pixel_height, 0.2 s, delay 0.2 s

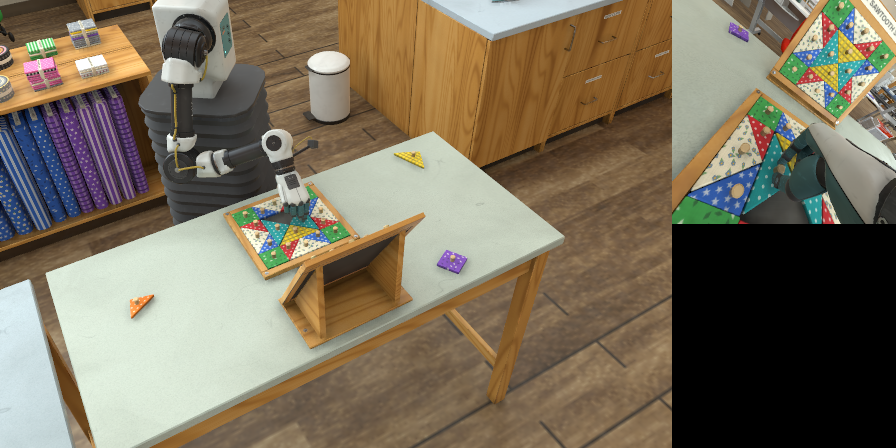R -127 1149 1286, 0 100 0, 44 0 -90, 2, tips 15 33 124, 16 57 126, 7 44 67, -10 42 60, -21 40 54. Base. Camera 1182, -2 68 74, 100 2 0

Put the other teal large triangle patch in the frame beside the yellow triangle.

R301215034500500500501t499498501i500500500m500500500r500500500l500500500 B500500500
